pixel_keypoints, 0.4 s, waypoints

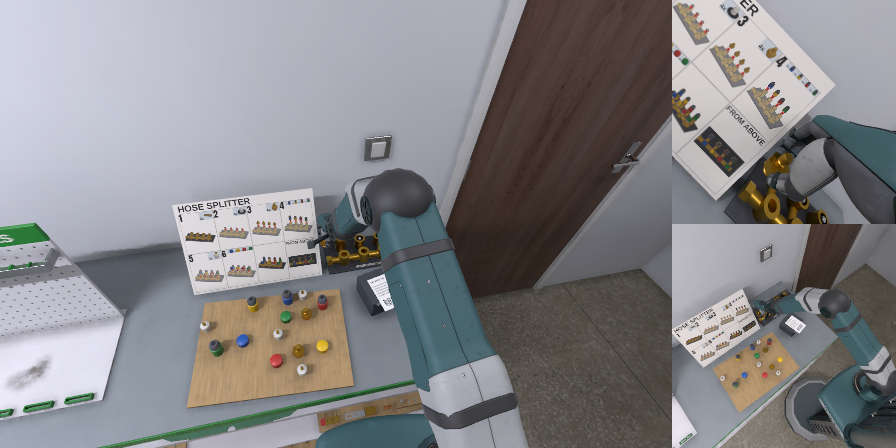R -31 50 1027, -3 63 78, -28 -75 60, 22, tips 15 29 123, 24 67 125, 6 66 124. Base. Camera 928, 0 -69 -73

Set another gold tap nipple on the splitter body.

R515463538514504539512494530t506537481i497476490m500484493 B500500500
